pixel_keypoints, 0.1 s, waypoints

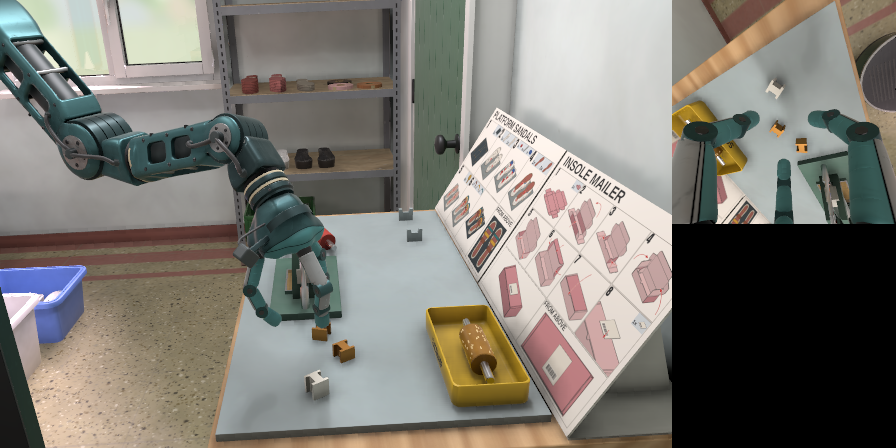R -43 114 792, 21 93 32, -57 -15 81, 72, tips 0 -41 152, 35 20 153, -44 25 152. Base. Camera 1413, -4 -93 -37

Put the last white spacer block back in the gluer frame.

R448549489487686489453657486i499500500m505497500 B500500500
